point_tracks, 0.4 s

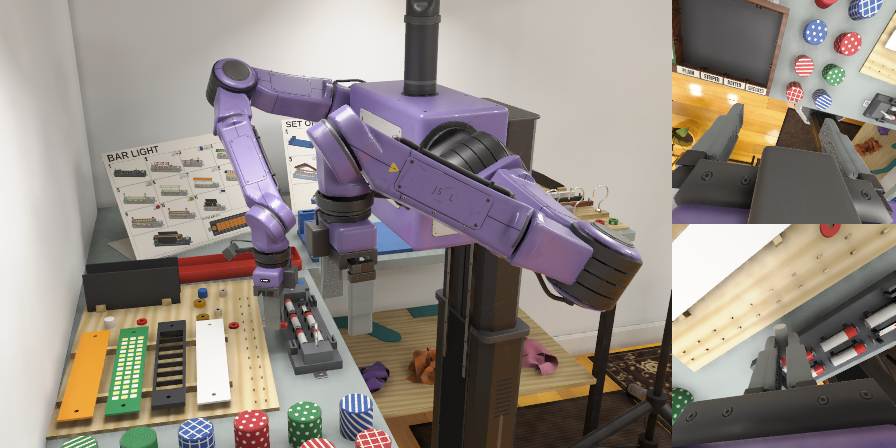R -119 186 1328, 0 93 36, 19 -35 92, 13. L 12 103 872, 1 93 36, -33 -33 88, 94. Base. Camera 1540, -1 -93 -36
0: (271.3, 262.5, 1.285)
1: (271.2, 323.2, 1.313)
2: (275.8, 315.2, 1.342)
10: (343.8, 215.8, 0.830)
11: (330.0, 285.7, 0.923)
12: (360.6, 325.2, 0.822)
base: (0.000, 0.000, 0.000)

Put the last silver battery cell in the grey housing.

0: (277.1, 254.1, 1.309)
1: (280.2, 312.3, 1.343)
2: (278.8, 307.6, 1.362)
10: (343.6, 215.6, 0.830)
11: (329.8, 285.5, 0.923)
12: (360.4, 325.0, 0.822)
